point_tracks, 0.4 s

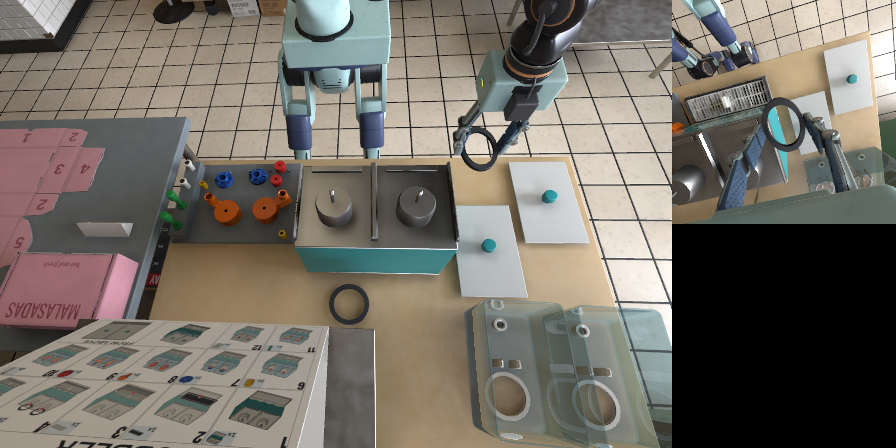R 270 -149 595, 9 35 93, 100 0 -9, 67. Base. Camera 780, -7 -41 -91
0: (507.4, 96.3, 0.483)
1: (456.4, 143.1, 0.599)
2: (505.3, 142.0, 0.590)
base: (0.000, 0.000, 0.000)

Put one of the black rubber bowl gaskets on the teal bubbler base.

0: (473.6, 111.1, 0.420)
1: (423.9, 156.6, 0.538)
2: (476.9, 155.7, 0.531)
